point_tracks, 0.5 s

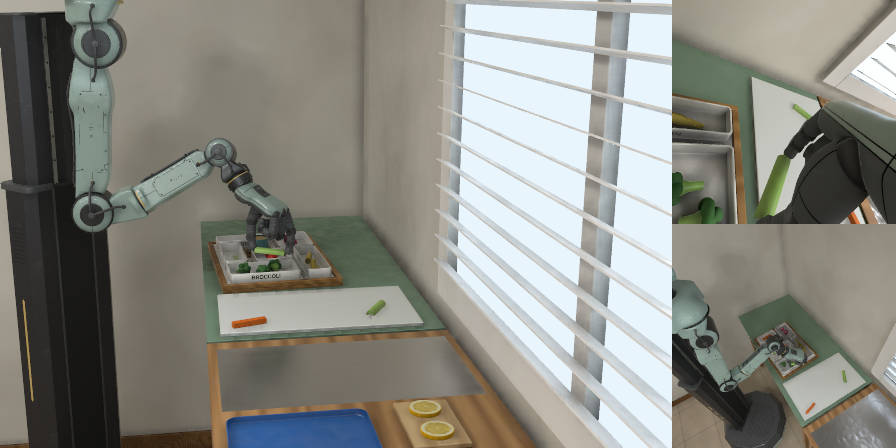R -163 55 2286, 0 97 24, 92 9 -37, 53, tips 19 7 149, 20 104 150, 8 53 80, -13 50 72. Base. Camera 743, 0 -97 -25
0: (269.0, 197.9, 2.257)
1: (256.9, 243.4, 2.300)
2: (282.9, 246.3, 2.273)
3: (0.019, 0.007, 0.149)
4: (0.020, 0.104, 0.150)
5: (0.008, 0.053, 0.080)
6: (-0.013, 0.050, 0.072)
base: (0.000, 0.000, 0.000)

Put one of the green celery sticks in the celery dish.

0: (263.5, 192.4, 2.319)
1: (253.3, 238.8, 2.342)
2: (275.4, 237.4, 2.355)
3: (0.019, 0.012, 0.149)
4: (0.020, 0.099, 0.150)
